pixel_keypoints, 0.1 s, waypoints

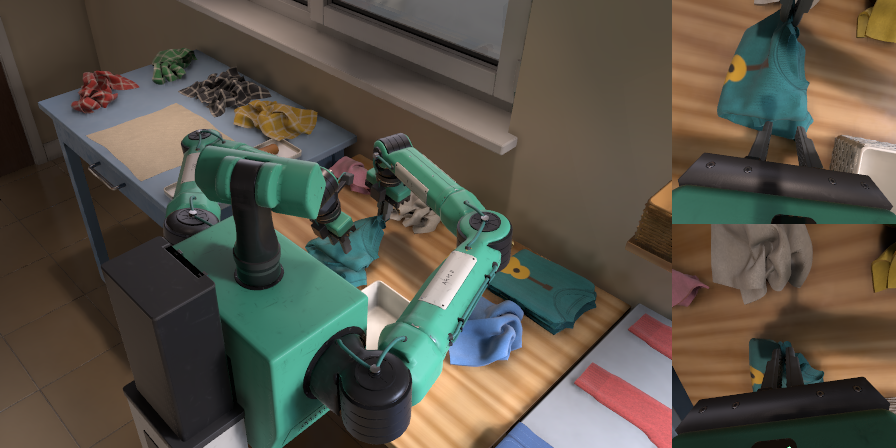R 122 -27 1664, -5 68 73, 68 56 -48, 7. L 11 47 1560, 25 60 76, 68 45 -57, 34. Base. Camera 1114, 0 -78 -62

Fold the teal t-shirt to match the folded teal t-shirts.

R556426509548475508552480510 L490481494511535495496518495 B500500500
